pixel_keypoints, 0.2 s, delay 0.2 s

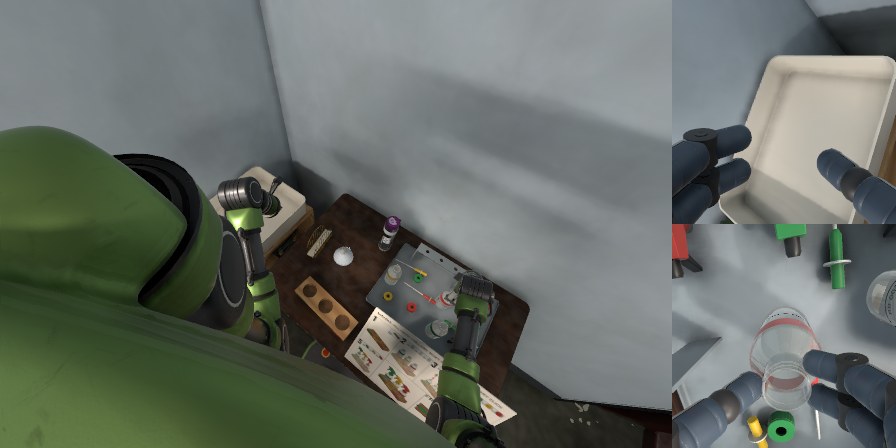R 434 256 912, 0 52 86, -68 63 -38, 24, tips 0 -21 145, 12 20 146, -12 21 146. L -233 -92 794, -31 -29 91, 72 55 42, 40, tips 0 29 145, 12 -28 146, -12 -27 147. Base. Camera 1043, 0 -52 -86

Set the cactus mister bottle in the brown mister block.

R631587500618598497614606504t500504499i500496499m500496499 L429468500435465502418446497t500500500i500500500m500500499 B500500500
